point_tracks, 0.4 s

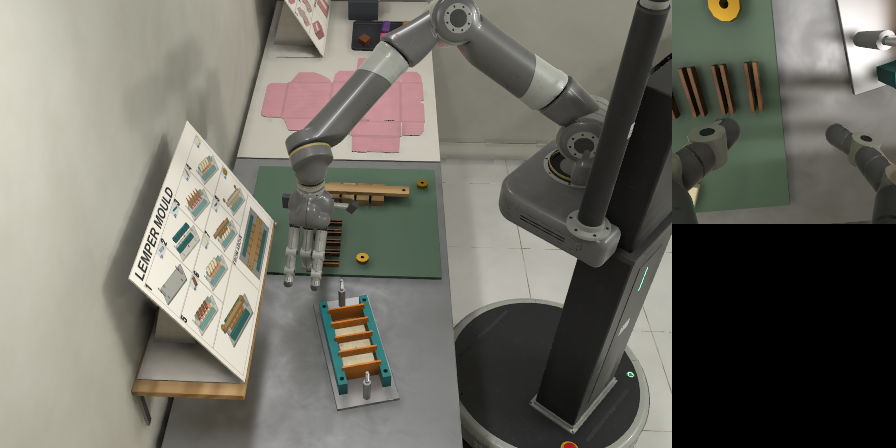R -51 59 1673, 1 76 66, -19 65 -74, 77, tips 0 -52 176, 30 125 157, 0 48 178, -30 122 159. Base. Camera 1269, -2 -74 -68
0: (310.9, 208.4, 1.595)
1: (317.0, 234.6, 1.709)
2: (308.2, 262.7, 1.638)
3: (0.000, -0.052, 0.176)
4: (0.030, 0.125, 0.157)
5: (0.000, 0.048, 0.178)
6: (-0.030, 0.122, 0.159)
base: (0.000, 0.000, 0.000)

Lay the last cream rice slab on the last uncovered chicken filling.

0: (290.3, 189.6, 1.646)
1: (286.8, 216.8, 1.759)
2: (301.0, 241.5, 1.691)
4: (0.030, 0.124, 0.157)
5: (0.000, 0.049, 0.178)
6: (-0.030, 0.125, 0.156)
